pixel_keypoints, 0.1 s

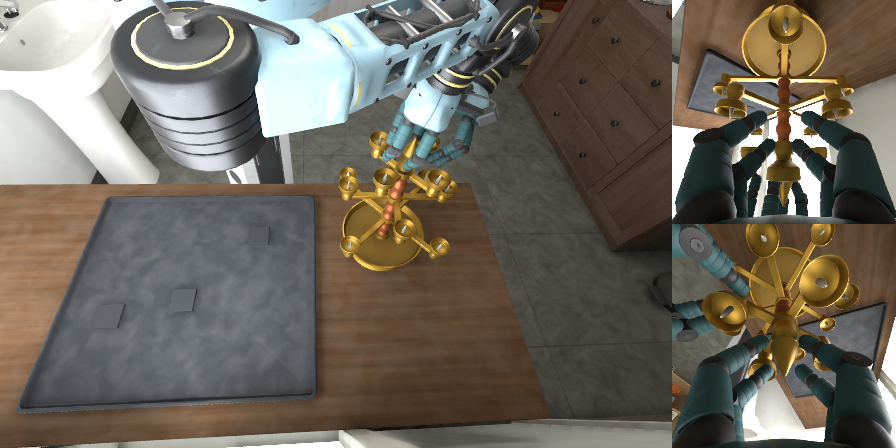R 107 -123 511, -25 47 85, -25 82 -52, 30, tips 19 -23 131, 19 23 131, -19 20 130, -19 -20 130. L 178 -138 588, -53 79 31, 71 61 -34, 34, tips 19 25 131, 19 -25 131, -19 -17 133, -19 16 133. Base. Camera 686, 5 -52 -85

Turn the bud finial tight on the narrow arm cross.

R598293497557380479571408489t500500500i500500500m500503501r500498501 L633305500601401502581382499i500500500m500513496r500487496 B500500500
